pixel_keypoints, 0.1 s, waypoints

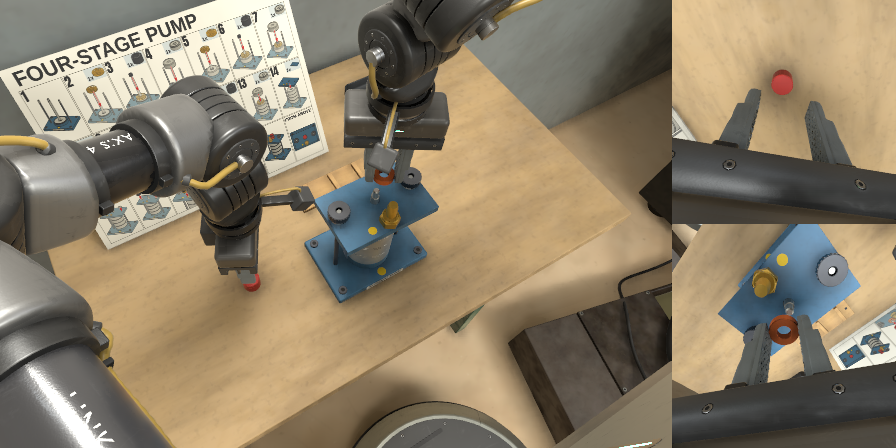R 62 -68 627, -3 50 87, -100 -3 -1, 27. L -127 52 709, -3 49 87, 5 87 -49, 44. Camera 739, 3 -49 -87

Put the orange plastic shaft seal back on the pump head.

R552345528555437524527436524 L398502528416588526405533522
